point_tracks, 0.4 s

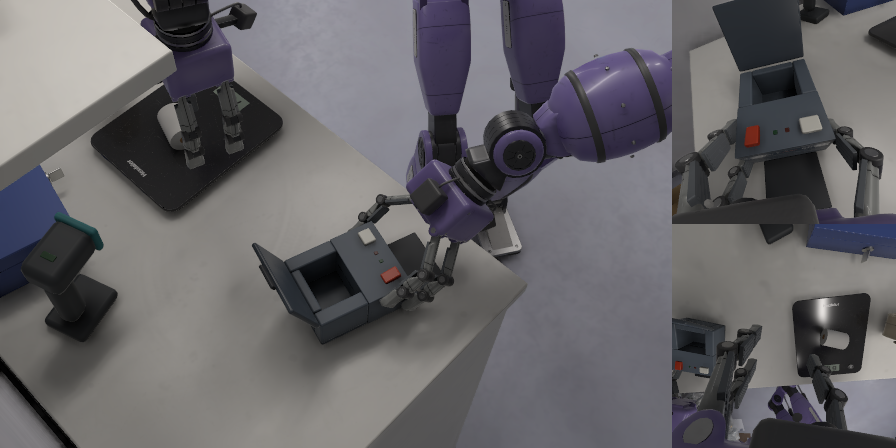R -175 -129 1087, -2 54 84, -46 -75 47, 74. L 57 58 1145, -68 64 35, -46 -75 47, 110. Camera 1033, 0 -54 -84
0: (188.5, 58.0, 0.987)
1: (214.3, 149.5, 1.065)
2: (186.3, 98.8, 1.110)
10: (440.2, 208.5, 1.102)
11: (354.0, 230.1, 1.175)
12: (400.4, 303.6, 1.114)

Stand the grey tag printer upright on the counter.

0: (219.9, 117.5, 0.938)
1: (241.7, 208.3, 1.016)
2: (212.5, 156.0, 1.059)
10: (440.5, 208.9, 1.103)
11: (356.1, 233.9, 1.172)
12: (398.0, 300.2, 1.116)
